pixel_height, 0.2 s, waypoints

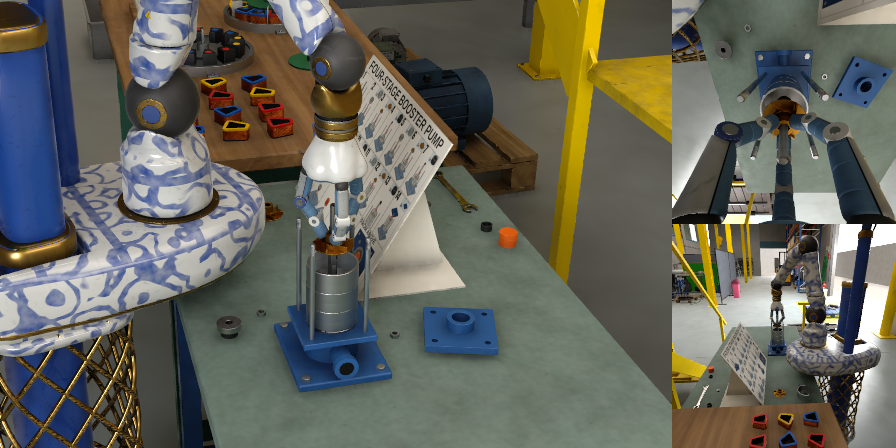R 8 746 1383, -1 100 0, 96 1 -27, 15, tips 0 -15 147, 13 8 147, -13 7 146. Base. Camera 958, 1 47 88, 100 -2 0

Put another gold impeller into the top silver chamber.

R332241193500500500486t500510495i486491492m512494494 B500500500
